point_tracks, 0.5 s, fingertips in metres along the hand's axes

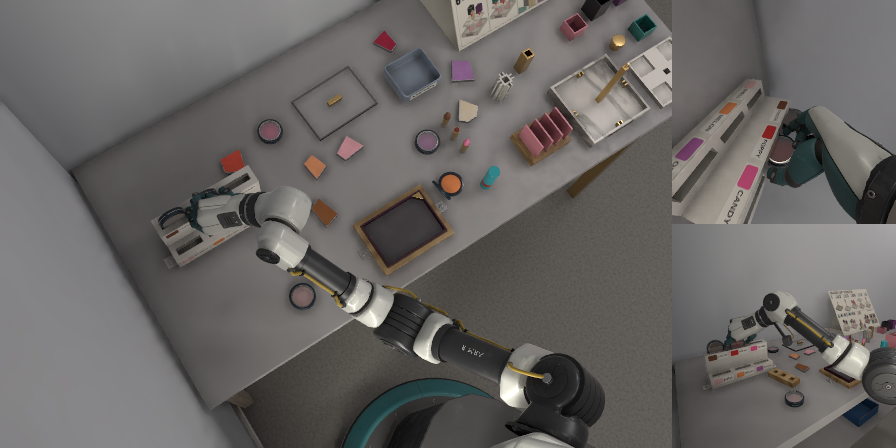R -253 -44 1435, -44 -44 78, -84 52 -18, 39, tips 15 10 125, 15 84 126, 6 44 74, -10 40 64, -22 39 58. Base. Camera 1485, 3 -28 -96
0: (225.5, 227.9, 1.341)
1: (218.8, 193.0, 1.440)
2: (192.8, 208.4, 1.430)
3 thumb: (0.015, 0.010, 0.125)
4 index: (0.015, 0.084, 0.126)
5 middle: (0.006, 0.044, 0.074)
6 ring: (-0.010, 0.040, 0.064)
7 little: (-0.022, 0.039, 0.058)
base: (0.000, 0.000, 0.000)

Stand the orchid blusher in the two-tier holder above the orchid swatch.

0: (236.1, 226.5, 1.305)
1: (236.0, 191.6, 1.409)
2: (204.9, 207.0, 1.399)
3 thumb: (0.015, 0.005, 0.125)
4 index: (0.015, 0.089, 0.126)
6 ring: (-0.010, 0.040, 0.066)
7 little: (-0.021, 0.039, 0.060)
